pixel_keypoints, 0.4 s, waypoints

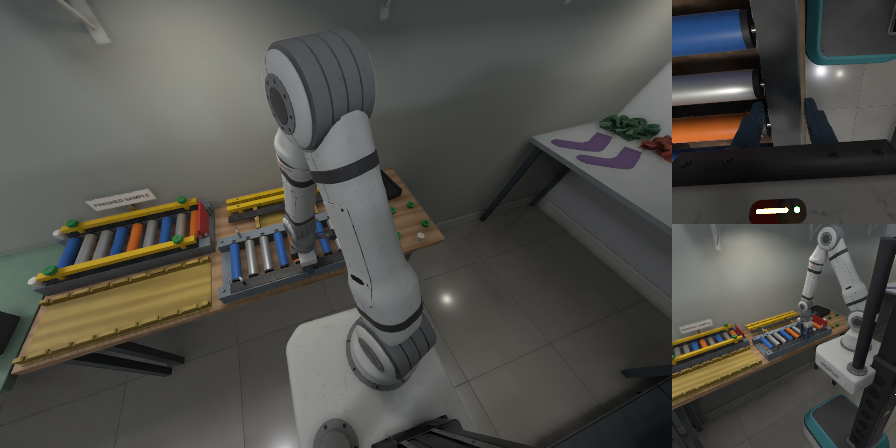R -92 134 759, 0 61 79, 32 75 -58, 43. Base. Camera 740, 0 -61 -79

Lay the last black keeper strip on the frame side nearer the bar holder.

R465503479 B500500500
